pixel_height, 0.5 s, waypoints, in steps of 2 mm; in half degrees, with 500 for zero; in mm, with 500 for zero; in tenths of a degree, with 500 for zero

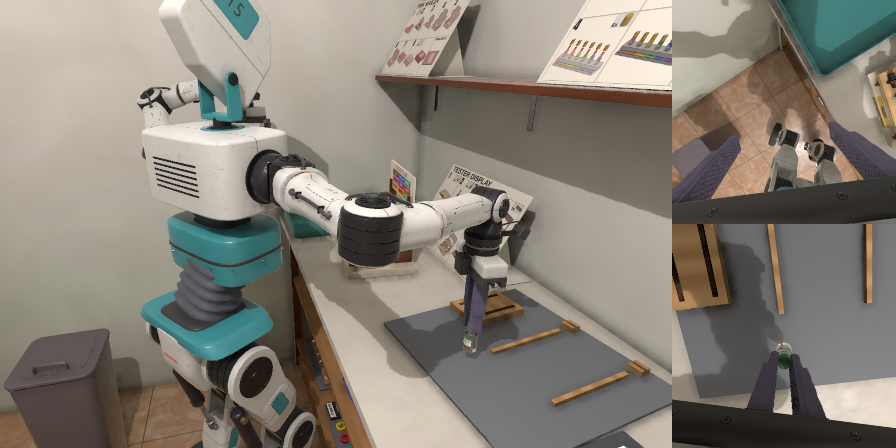R 275 503 728, 0 100 0, 12 0 -99, 16. L -294 291 1369, 0 100 0, 99 0 -15, 128. Base. Camera 1407, 0 36 93, 100 1 0

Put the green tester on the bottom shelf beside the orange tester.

R419258484500499500484 L247158558 B500500500
